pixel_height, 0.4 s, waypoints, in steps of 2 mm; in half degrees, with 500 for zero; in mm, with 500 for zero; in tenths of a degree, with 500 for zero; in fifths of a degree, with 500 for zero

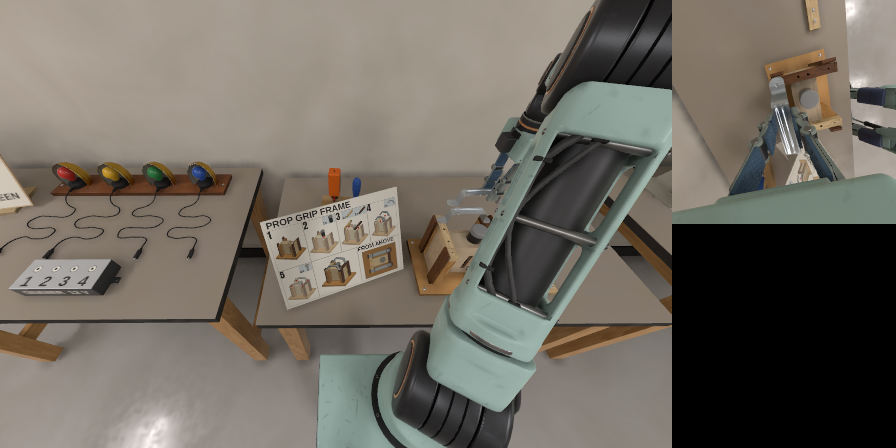R 427 446 495, 1 100 1, 2 1 -100, 25. Base. Head 0 50. Camera 1501, 0 77 64, 100 0 0

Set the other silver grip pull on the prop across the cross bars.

R500220515499500500475
